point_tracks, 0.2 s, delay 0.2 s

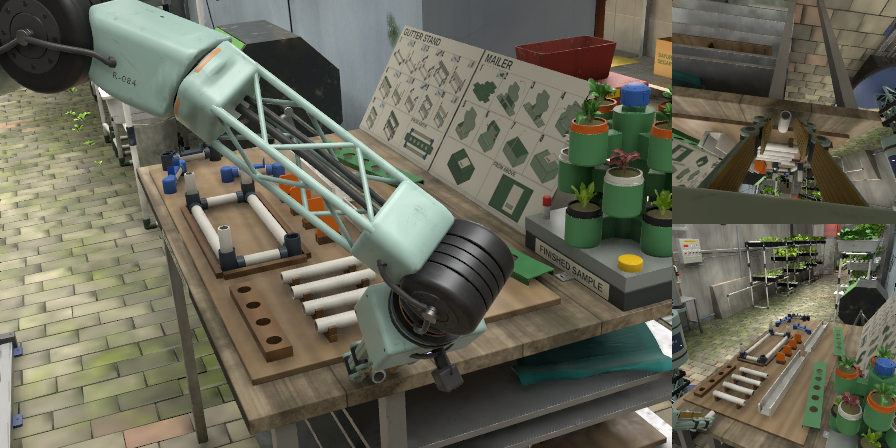R 56 187 1072, -18 40 90, -94 19 -28, 42. Base. Camera 628, -7 -92 -39
0: (398.9, 336.8, 0.964)
1: (397.2, 355.5, 1.080)
2: (354.9, 366.4, 1.063)
base: (0.000, 0.000, 0.000)

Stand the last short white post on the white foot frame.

0: (398.7, 336.8, 0.965)
1: (383.5, 359.1, 1.075)
2: (368.7, 363.0, 1.069)
